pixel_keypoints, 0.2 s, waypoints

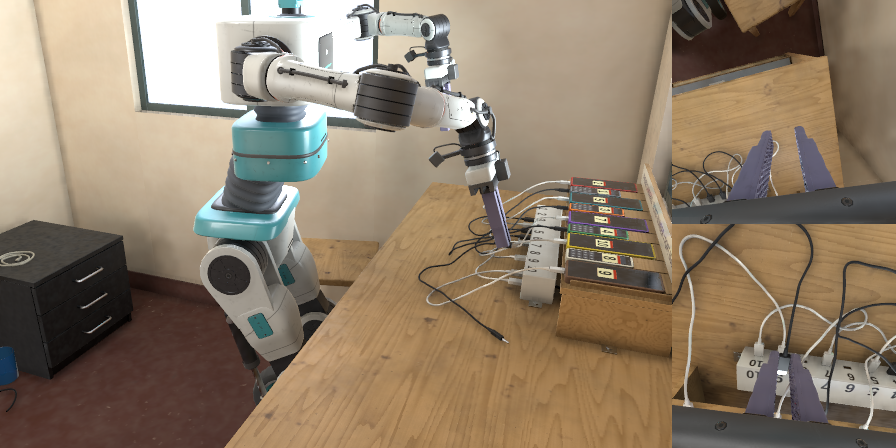R 336 30 1175, 31 92 23, 37 -34 87, 15. L 306 -275 1607, 18 92 35, 45 -39 80, 30. Base. Camera 557, 0 -93 -37

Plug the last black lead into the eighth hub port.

R653462536667543541668538530 L604286500612347500606354500 B500500500
